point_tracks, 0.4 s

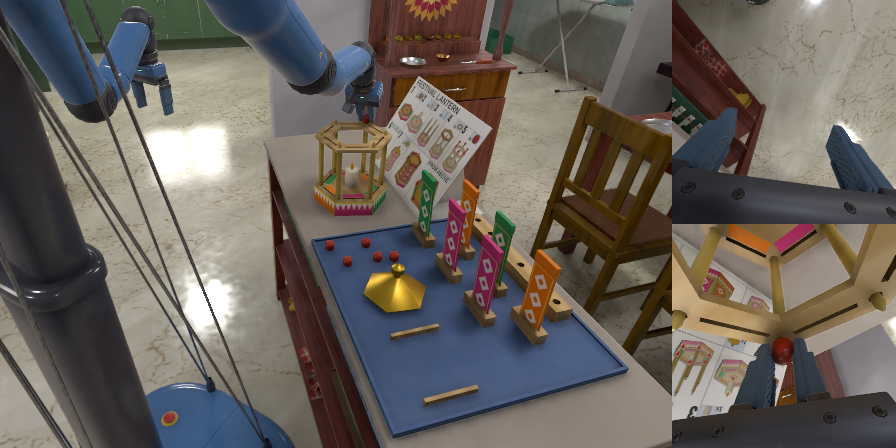R 90 -312 1328, 14 44 89, -95 -21 25, 22. L -515 -334 1304, -3 82 57, -87 -30 38, 94. Base. Camera 1535, 3 -82 -57
0: (362.4, 85.7, 1.222)
1: (373.0, 116.1, 1.323)
2: (359.0, 113.9, 1.333)
10: (145.0, 62.2, 1.235)
11: (139.6, 101.3, 1.326)
12: (168.6, 109.4, 1.282)
base: (0.000, 0.000, 0.000)

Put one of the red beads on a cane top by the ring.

0: (362.3, 87.3, 1.224)
1: (375.5, 117.9, 1.324)
2: (356.4, 115.0, 1.338)
10: (145.0, 62.3, 1.235)
11: (139.6, 101.4, 1.326)
12: (168.6, 109.4, 1.283)
